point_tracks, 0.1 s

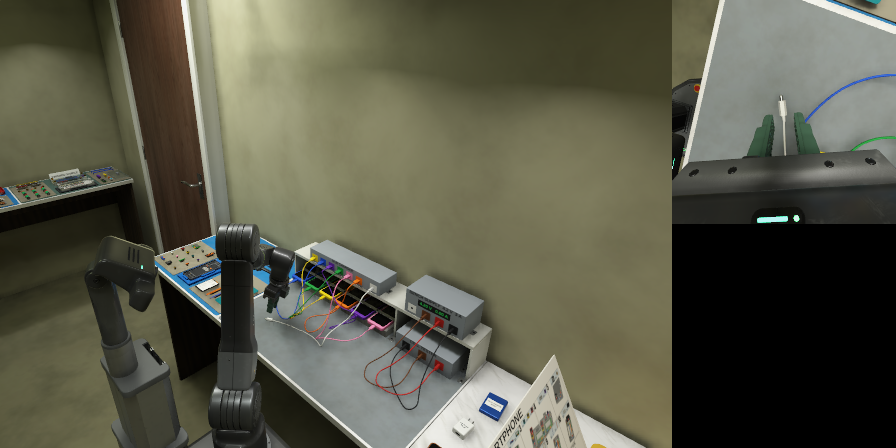R -239 310 1552, -25 83 50, 36 -40 85, 24. Base. Camera 1013, 1 -90 -43
0: (276.9, 281.6, 1.493)
1: (268.1, 309.4, 1.533)
2: (273.9, 302.7, 1.571)
base: (0.000, 0.000, 0.000)

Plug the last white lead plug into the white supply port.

0: (274.9, 283.9, 1.500)
1: (266.3, 311.9, 1.539)
2: (271.5, 305.0, 1.577)
